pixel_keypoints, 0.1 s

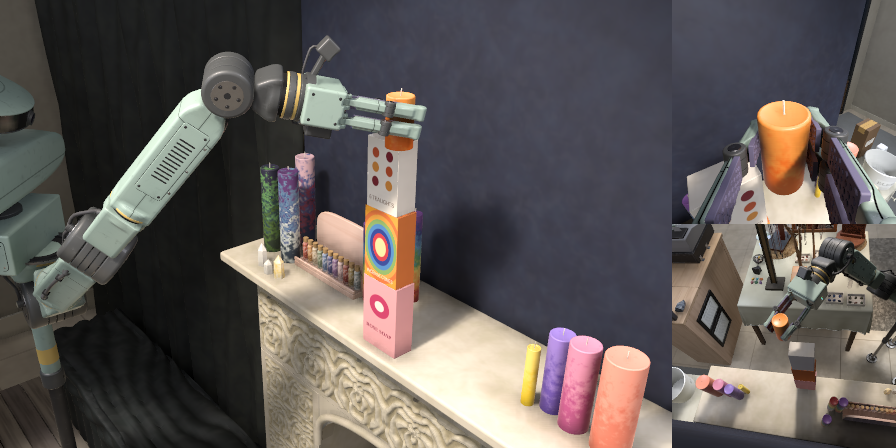R 96 -149 977, 97 14 20, 13 41 -90, 38. Camera 1734, 0 -91 -42

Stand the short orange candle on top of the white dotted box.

R484310509563325507571339511
